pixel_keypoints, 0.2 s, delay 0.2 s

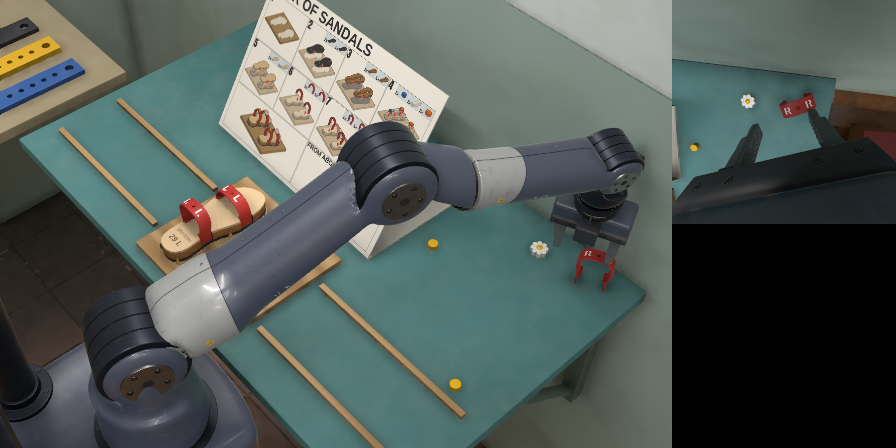R 376 34 1424, 7 52 85, 90 33 -28, 67. Base. Camera 1176, 0 -67 -75

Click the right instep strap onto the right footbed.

R778469502735522501792546503 B500500500
